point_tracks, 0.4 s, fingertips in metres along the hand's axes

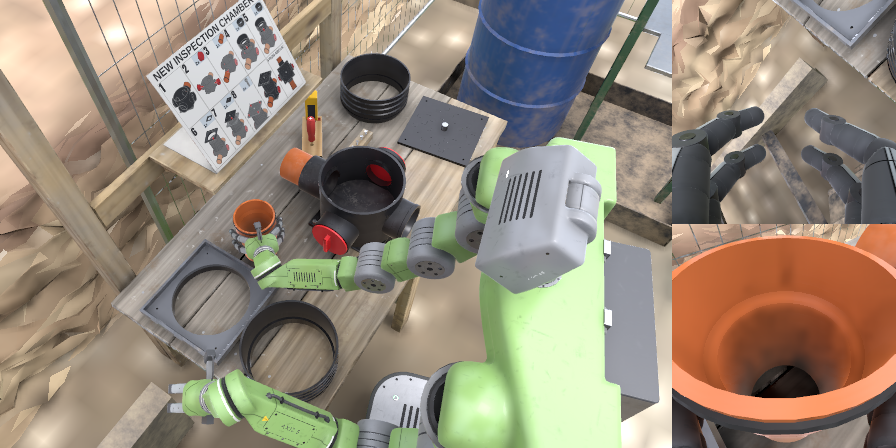R -238 22 1617, -25 -42 87, 96 -24 16, 126, tips 18 -74 147, 18 74 146, -18 74 146, -18 -74 146. L -311 370 1138, -52 26 81, 85 13 51, 33, tips 18 24 146, 18 -25 147, -18 -24 146, -18 24 147. Base. Camera 1474, 0 -55 -83
0: (261.7, 248.5, 1.513)
1: (232.7, 236.4, 1.606)
2: (279.9, 224.5, 1.629)
3 thumb: (0.018, -0.074, 0.147)
4 index: (0.018, 0.074, 0.146)
5 middle: (-0.018, 0.074, 0.146)
6 ring: (-0.018, -0.074, 0.146)
10: (207.7, 396.4, 1.041)
11: (201.3, 396.0, 1.152)
12: (176.8, 396.9, 1.125)
13 thumb: (0.018, 0.024, 0.146)
14 index: (0.018, -0.025, 0.147)
15 middle: (-0.018, -0.024, 0.146)
16 ring: (-0.018, 0.024, 0.147)
base: (0.000, 0.000, 0.000)

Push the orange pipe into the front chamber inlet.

0: (261.6, 248.4, 1.513)
1: (233.1, 236.1, 1.606)
2: (279.3, 224.5, 1.629)
4 index: (0.018, 0.067, 0.147)
5 middle: (-0.018, 0.055, 0.147)
6 ring: (-0.018, -0.056, 0.147)
10: (207.6, 396.3, 1.041)
11: (201.2, 395.9, 1.152)
12: (176.7, 396.8, 1.125)
14 index: (0.018, -0.024, 0.147)
16 ring: (-0.018, 0.023, 0.146)
